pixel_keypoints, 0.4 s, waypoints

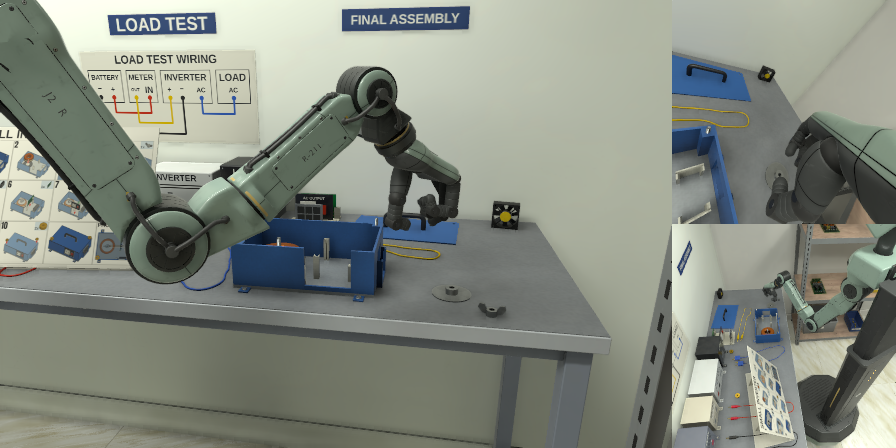R 144 9 854, 0 95 30, 89 -13 43, 23, tips 22 27 129, 22 85 131, 8 53 90, -13 48 80. Base. Camera 381, 0 -95 -30

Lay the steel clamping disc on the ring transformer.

R620452498606557502625552495t500502499i500498500m500500499r500500500
